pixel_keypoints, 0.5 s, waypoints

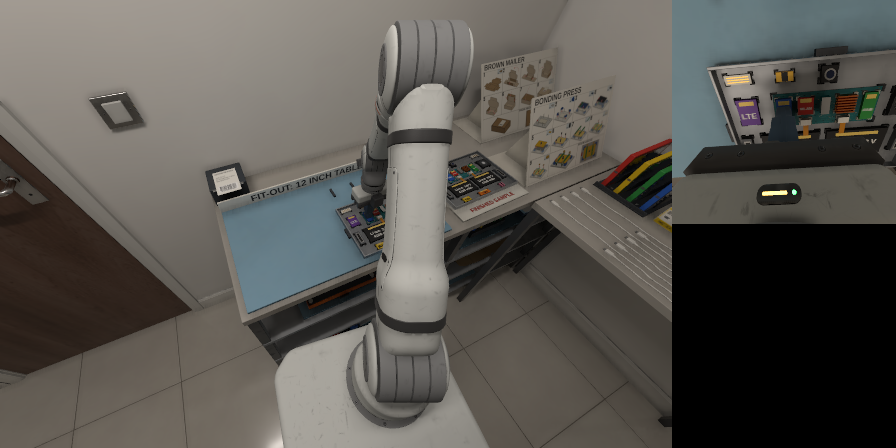R 105 -33 877, 0 62 78, 91 -33 26, 0. Base. Head -17 52. Camera 697, 0 -62 -78

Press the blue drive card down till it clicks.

R537432472524479469541470481
